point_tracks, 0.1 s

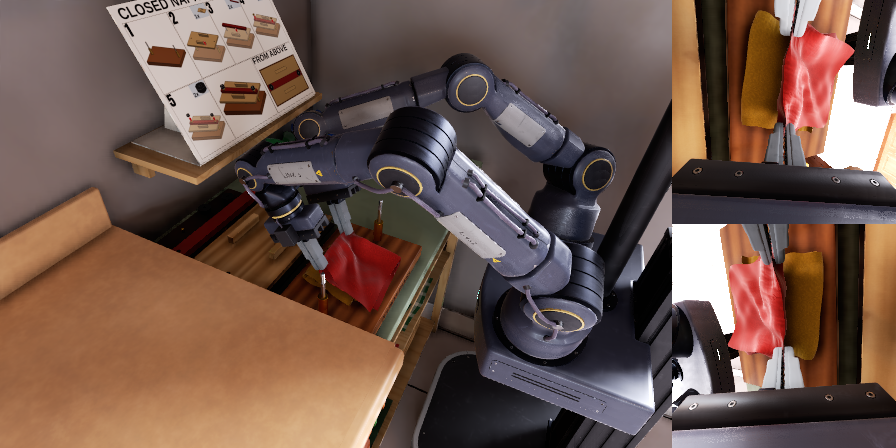R 21 11 958, 32 91 25, -79 10 60, 2. L -33 75 874, 44 79 44, 79 -11 -60, 2. Base. Camera 680, 1 -79 -61
0: (326.7, 175.3, 0.927)
1: (348.8, 227.4, 0.951)
2: (340.6, 228.4, 0.964)
10: (288.6, 212.5, 0.822)
11: (322.6, 261.0, 0.867)
12: (314.1, 261.6, 0.880)
base: (0.000, 0.000, 0.000)

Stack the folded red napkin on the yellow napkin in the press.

0: (322.3, 179.2, 0.938)
1: (345.2, 230.3, 0.961)
2: (337.9, 231.4, 0.973)
10: (284.6, 216.2, 0.833)
11: (319.2, 263.8, 0.877)
12: (311.2, 264.5, 0.890)
